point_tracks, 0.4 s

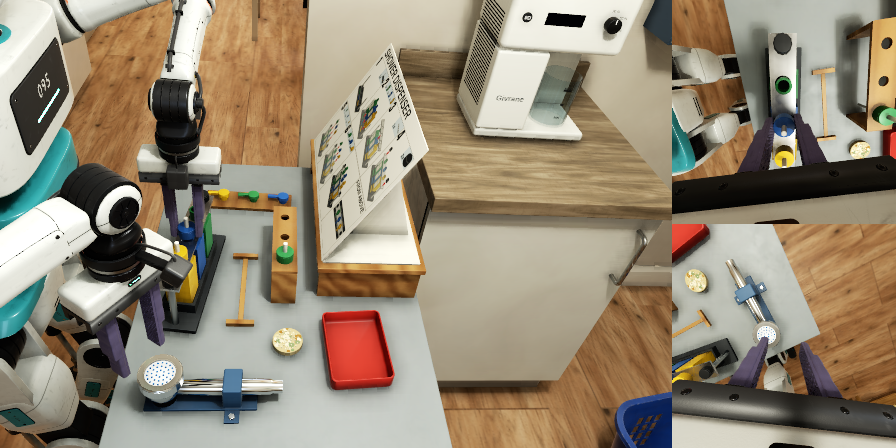R -265 169 722, -10 75 65, -52 52 -68, 50. L -273 8 988, -10 75 65, 99 3 12, 32. Base. Camera 1638, 10 -75 -65
0: (122.8, 289.1, 0.644)
1: (156.8, 332.1, 0.746)
2: (116.4, 367.9, 0.698)
10: (180.7, 173.9, 0.910)
11: (200.6, 227.5, 0.991)
12: (171.5, 226.7, 0.985)
base: (0.000, 0.000, 0.000)

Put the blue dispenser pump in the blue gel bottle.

0: (123.3, 289.1, 0.644)
1: (156.9, 332.1, 0.746)
2: (116.5, 367.9, 0.698)
10: (181.6, 175.4, 0.911)
11: (193.2, 234.7, 0.978)
12: (181.1, 222.2, 1.000)
